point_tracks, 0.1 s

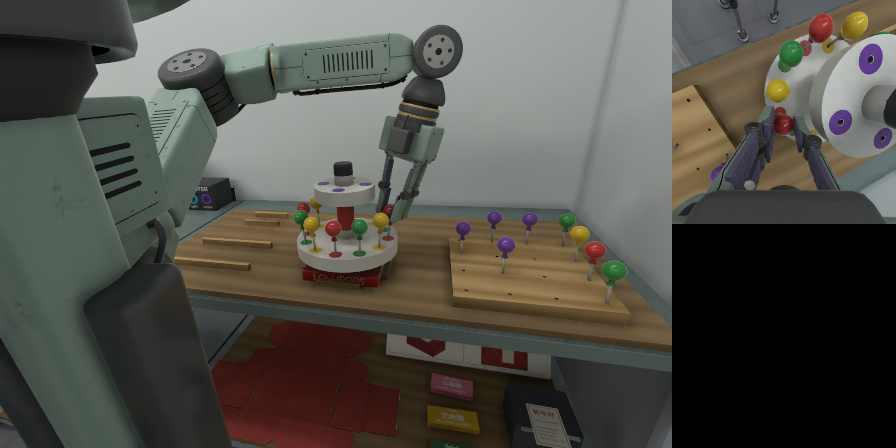R 98 -30 586, -20 90 38, -77 -39 51, 24. Base. Camera 335, -6 -92 -38
0: (410.0, 138.0, 0.540)
1: (401.6, 210.6, 0.575)
2: (380.3, 201.6, 0.598)
base: (0.000, 0.000, 0.000)

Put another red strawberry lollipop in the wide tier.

0: (409.9, 138.5, 0.541)
1: (405.4, 212.6, 0.571)
2: (376.7, 200.5, 0.602)
